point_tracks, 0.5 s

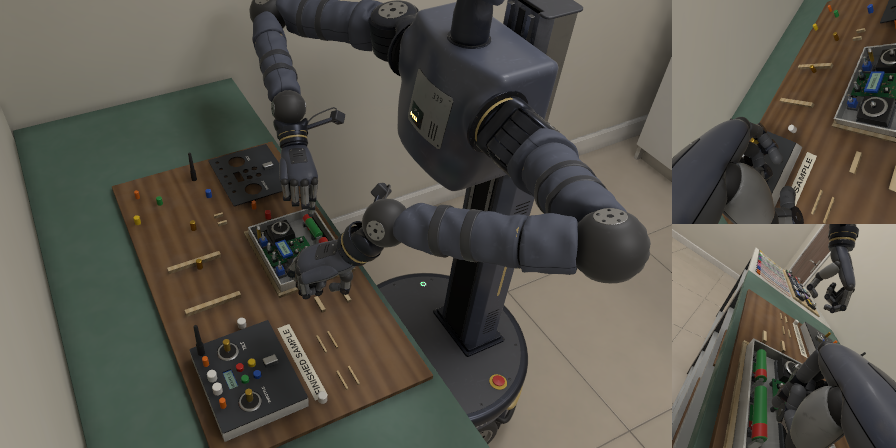R -55 -28 1393, 6 90 44, 18 42 -89, 0, tips 21 44 80, 17 47 124, 6 44 74, -10 40 66, -23 38 59. L -26 116 1148, -1 72 69, 98 13 -12, 15, tips 17 -25 106, 17 -68 108, 6 -44 74, -10 -40 66, -21 -39 60. Base. Camera 1018, 1 -72 -69
0: (304.3, 155.8, 1.340)
1: (308.0, 207.7, 1.402)
2: (309.4, 211.6, 1.384)
3: (0.021, 0.044, 0.080)
4: (0.017, 0.047, 0.124)
5: (0.006, 0.044, 0.074)
6: (-0.010, 0.040, 0.066)
7: (-0.023, 0.038, 0.059)
10: (319.2, 241.1, 1.065)
11: (329.8, 291.3, 1.146)
12: (309.8, 288.5, 1.150)
13: (0.017, -0.025, 0.106)
14: (0.017, -0.068, 0.108)
15: (0.006, -0.044, 0.074)
16: (-0.010, -0.040, 0.066)
17: (-0.021, -0.039, 0.060)
base: (0.000, 0.000, 0.000)

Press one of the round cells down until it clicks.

0: (305.0, 166.7, 1.361)
1: (308.6, 217.3, 1.423)
2: (310.0, 221.2, 1.405)
3: (0.021, 0.045, 0.080)
4: (0.017, 0.048, 0.124)
10: (319.2, 241.0, 1.065)
11: (329.8, 291.2, 1.146)
12: (309.8, 288.4, 1.150)
14: (0.017, -0.067, 0.108)
